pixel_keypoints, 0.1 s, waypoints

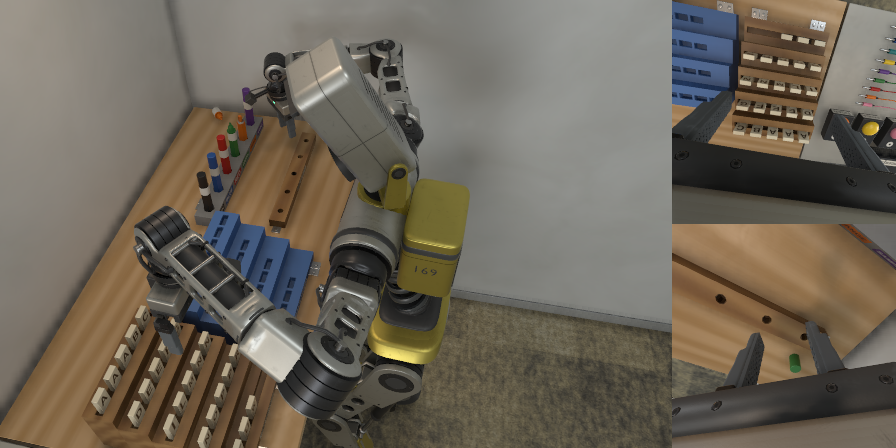R -141 -279 1648, 8 63 77, -50 -64 58, 48. L -238 152 936, 0 67 74, -26 72 -65, 110. Base. Camera 1159, 0 -67 -74

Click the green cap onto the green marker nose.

R452308513464366512457346513 L341571500 B500500500
